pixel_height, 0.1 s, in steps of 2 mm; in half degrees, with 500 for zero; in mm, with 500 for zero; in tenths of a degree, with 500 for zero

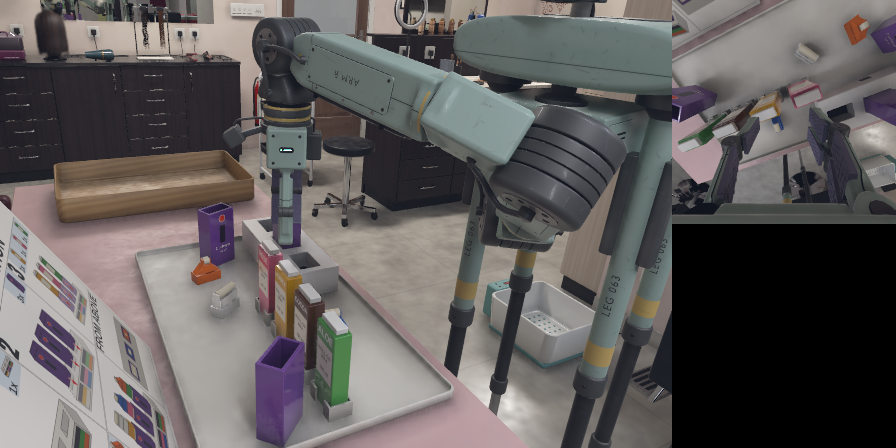R -59 303 699, 0 100 1, -7 -1 100, 62. Base. Camera 1343, 2 40 92, 100 -5 0

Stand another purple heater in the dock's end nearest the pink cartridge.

R283238520499465499500
